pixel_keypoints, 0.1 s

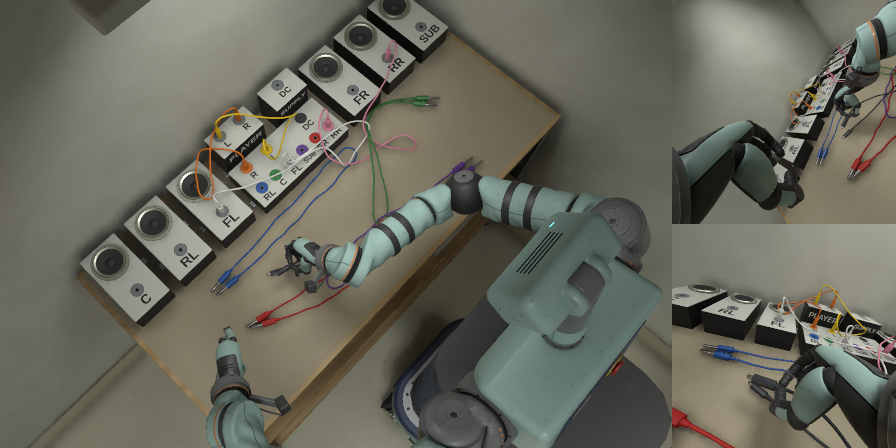R -98 91 1414, -43 51 75, -46 -83 30, 0, tips 15 32 91, 16 46 92, 6 38 53. L -185 233 1182, -8 9 99, 29 96 -6, 12, tips 14 -22 90, 14 -57 91, 5 -37 62. Base. Camera 1421, 0 -34 -94

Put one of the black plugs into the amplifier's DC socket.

R472499489460548494455537494t502516489i504484488m500500500 L393700500401703500396674500t500500500i500500500m500500500 B500500500
